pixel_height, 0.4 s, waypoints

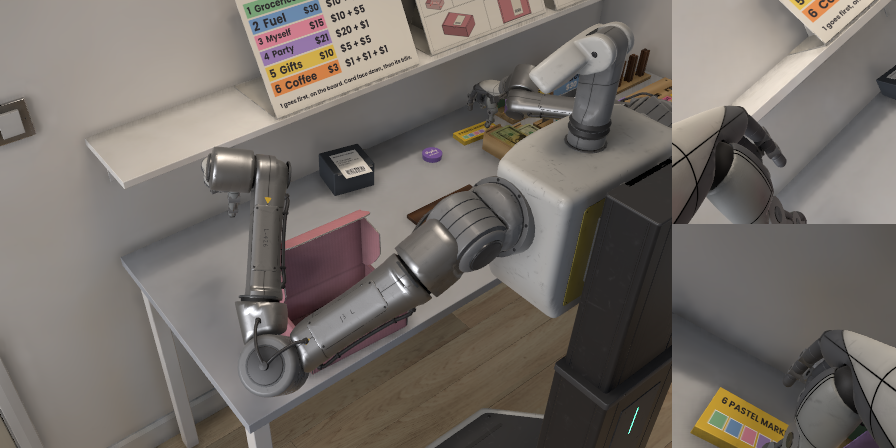R 385 1128 1865, -13 98 18, -45 -22 86, 43, tips 12 10 134, 17 92 135, 7 47 80, -11 43 72. L -245 901 1191, -8 97 21, 35 23 -91, 34, tips 13 -16 134, 16 -85 135, 7 -47 80, -11 -43 71. Base. Camera 1198, -2 63 77, 100 3 0

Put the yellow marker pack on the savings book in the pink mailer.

R475129015476501482501t500500500i500499500m500500500r500500500 L228197296500500500501t499500500i500500500m500501500r500500500 B500500500
